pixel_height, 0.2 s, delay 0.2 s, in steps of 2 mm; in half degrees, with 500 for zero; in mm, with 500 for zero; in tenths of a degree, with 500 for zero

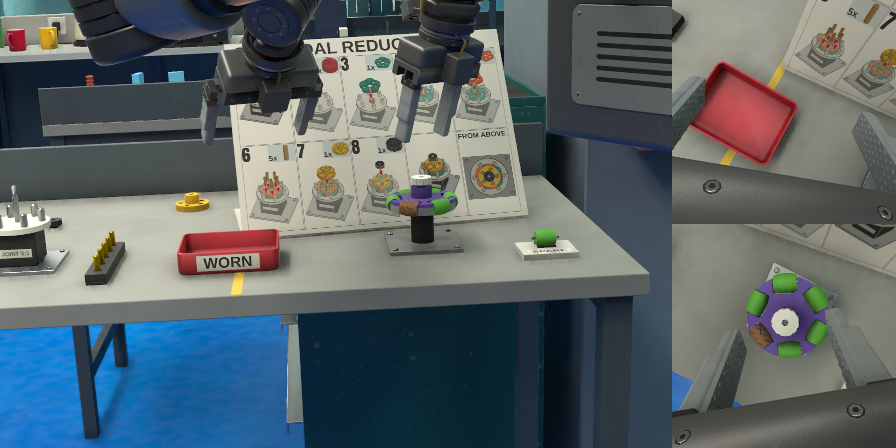R 104 229 1324, -21 96 21, 76 3 65, 60. L -110 211 1270, -24 76 61, 93 0 36, 110. Base. Camera 1236, -1 26 97, 100 4 0

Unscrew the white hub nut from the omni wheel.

R420150489478525483478 L255127513 B500500500
